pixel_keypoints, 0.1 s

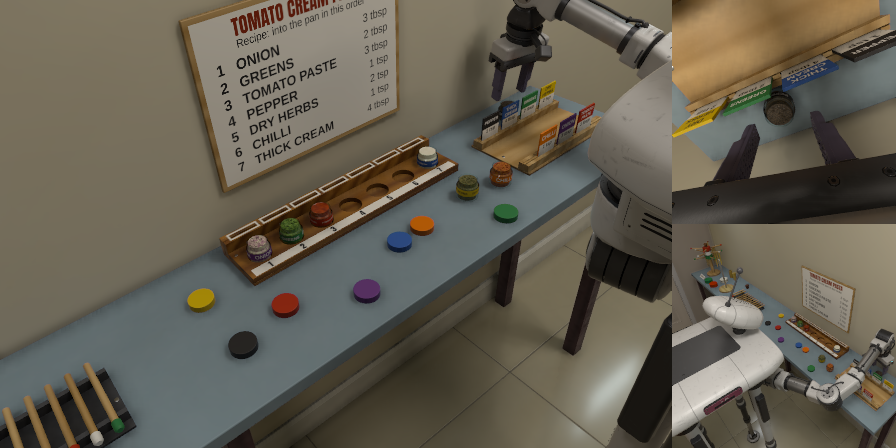R 376 -291 1231, 1 69 72, -89 34 -31, 58. Base. Camera 1379, -8 -77 -63

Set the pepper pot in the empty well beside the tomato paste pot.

R683230508685299508657313508 B500500500
